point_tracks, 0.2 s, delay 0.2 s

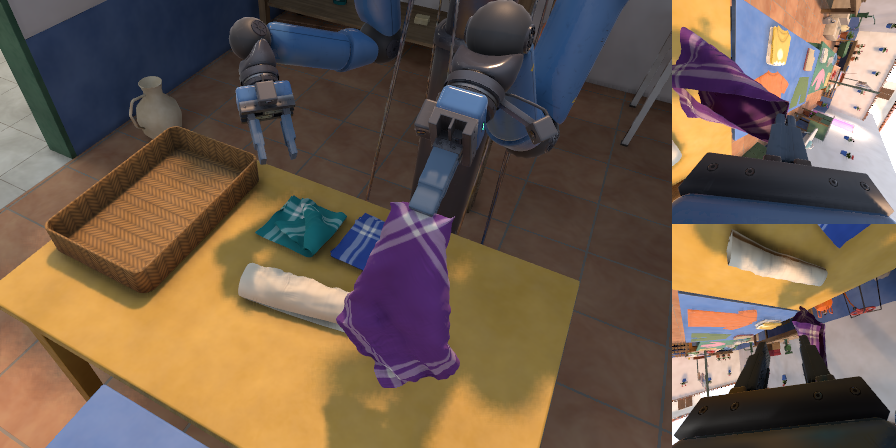R -102 -123 875, 24 95 -18, 95 -20 22, 43. L 100 -22 564, -41 90 -13, -23 -24 -94, 2. Base. Camera 810, 2 -69 -72
0: (261.5, 89.7, 0.897)
1: (258.7, 155.3, 0.868)
2: (294.0, 149.1, 0.882)
10: (464.7, 109.7, 0.580)
11: (423.3, 200.2, 0.554)
12: (424.6, 205.8, 0.575)
base: (0.000, 0.000, 0.000)

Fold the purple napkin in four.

10: (464.7, 109.7, 0.580)
11: (423.3, 200.3, 0.554)
12: (424.6, 205.6, 0.574)
